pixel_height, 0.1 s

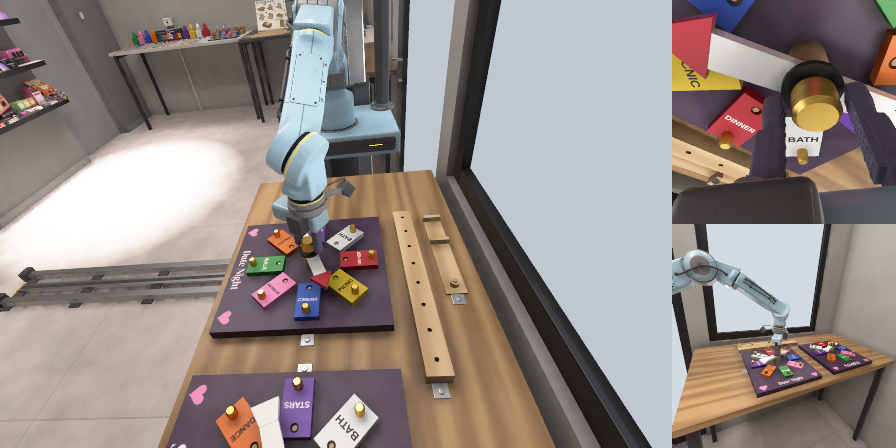R -81 405 448, 0 100 0, -82 0 58, 38. Base. Camera 471, -6 62 78, 99 10 0

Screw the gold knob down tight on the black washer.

R317241065500443500500
